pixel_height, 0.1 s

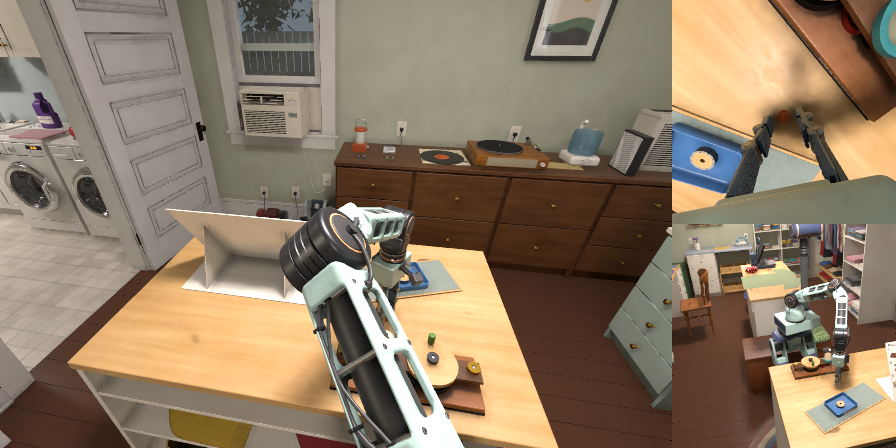R 138 648 611, -1 100 -1, -64 -1 -77, 40. Base. Camera 685, 0 52 85, 100 0 0

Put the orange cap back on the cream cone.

R385311027500500500500
